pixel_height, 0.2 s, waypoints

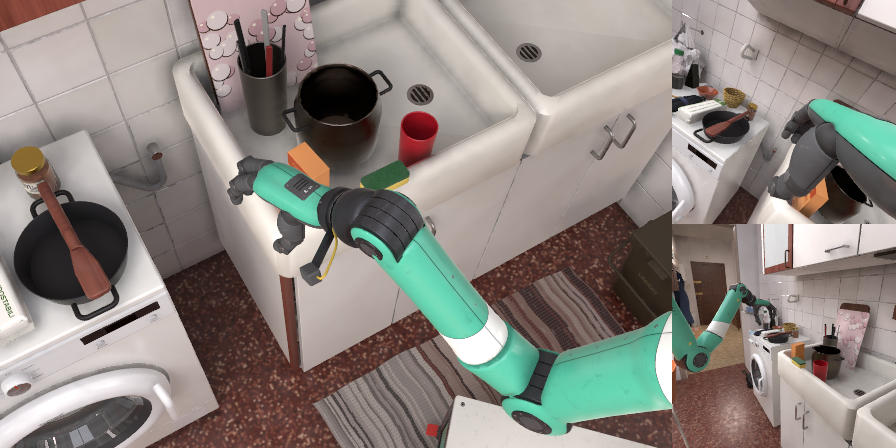R -97 957 550, -33 93 15, -62 -33 71, 77, tips 22 10 153, 30 106 155, 6 109 155. Camera 1272, 1 87 49, 100 -1 0

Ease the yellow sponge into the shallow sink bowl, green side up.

R287202309502505500490t500507500i500494500m500496500
